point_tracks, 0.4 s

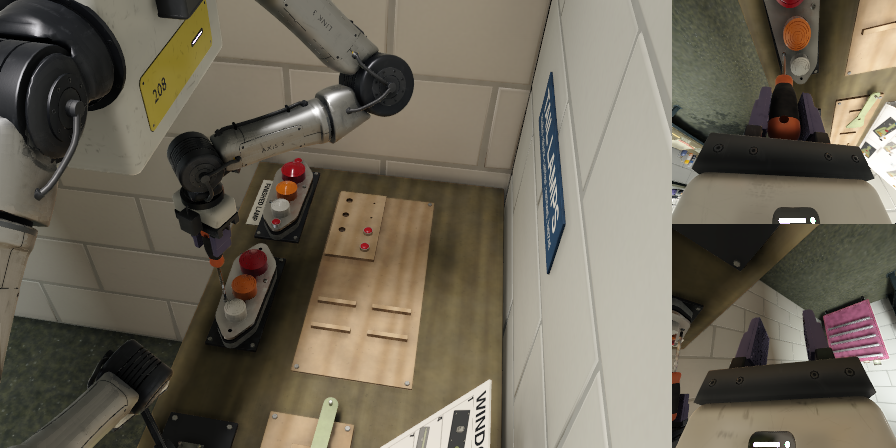R -317 275 1004, -31 44 84, -67 52 -52, 44. L -214 29 1137, 2 72 69, 83 37 -41, 31. Camera 1010, -1 -72 -70
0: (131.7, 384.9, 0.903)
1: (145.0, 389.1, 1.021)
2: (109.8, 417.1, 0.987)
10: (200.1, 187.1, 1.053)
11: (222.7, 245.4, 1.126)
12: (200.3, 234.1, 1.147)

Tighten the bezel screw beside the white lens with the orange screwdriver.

10: (199.8, 185.6, 1.049)
11: (216.8, 237.3, 1.134)
12: (204.9, 239.4, 1.131)
